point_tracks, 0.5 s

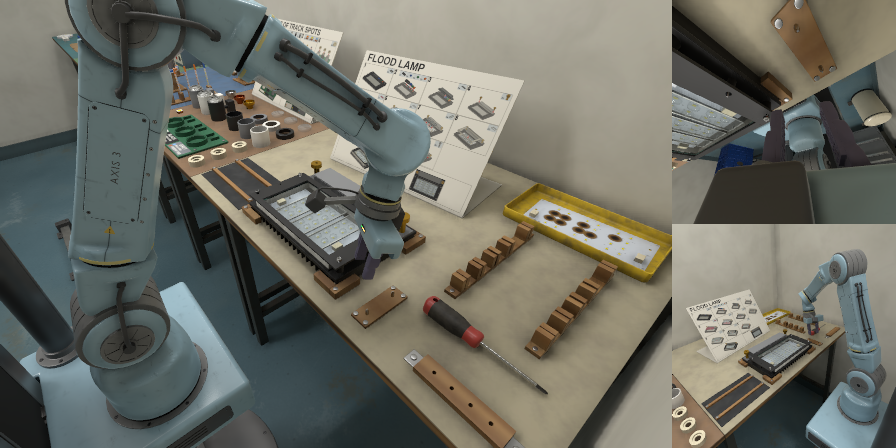R 43 50 606, -20 81 55, 21 58 -79, 36. Base. Camera 499, -3 -79 -61
0: (380.3, 190.5, 0.541)
1: (356.6, 242.8, 0.628)
2: (365.6, 264.9, 0.584)
base: (0.000, 0.000, 0.000)

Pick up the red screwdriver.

0: (400.1, 192.8, 0.560)
1: (365.9, 261.6, 0.596)
2: (405.4, 272.9, 0.572)
